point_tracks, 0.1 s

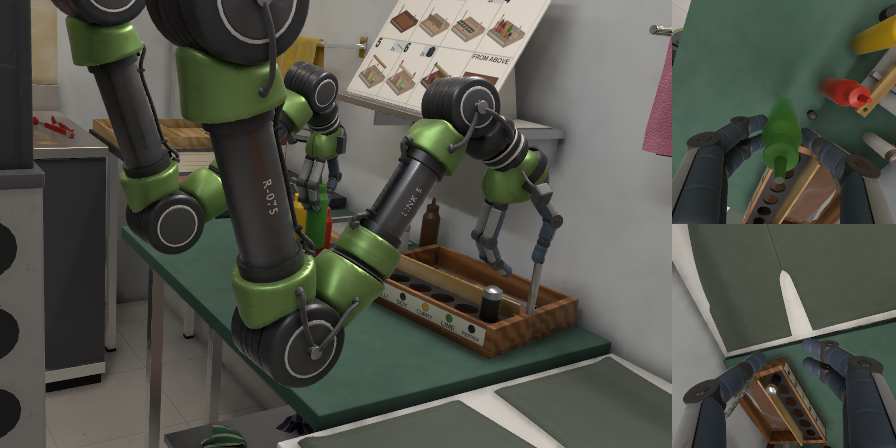R 249 46 1005, 14 92 36, -94 23 -24, 39, tips 0 -28 145, 12 27 146, -12 27 146. L -32 -44 1428, -10 95 29, 50 -20 84, 32, tips 0 24 145, 12 -26 146, -12 -24 146. Base. Camera 532, 10 -95 -28
0: (514.3, 173.2, 0.962)
1: (537.6, 251.7, 1.012)
2: (499.4, 262.2, 0.998)
3: (0.000, -0.028, 0.145)
4: (0.012, 0.027, 0.146)
5: (-0.012, 0.027, 0.146)
10: (324.7, 138.8, 1.393)
11: (325.4, 197.7, 1.449)
12: (311.4, 202.4, 1.406)
13: (0.000, 0.024, 0.145)
14: (0.012, -0.026, 0.146)
15: (-0.012, -0.024, 0.146)
base: (0.000, 0.000, 0.000)

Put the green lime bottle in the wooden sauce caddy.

0: (514.4, 173.2, 0.962)
1: (537.7, 251.7, 1.012)
2: (499.4, 262.3, 0.998)
10: (353.2, 144.5, 1.347)
11: (352.0, 206.3, 1.395)
12: (340.8, 209.4, 1.366)
13: (0.000, 0.013, 0.142)
14: (0.012, -0.015, 0.143)
15: (-0.012, -0.016, 0.144)
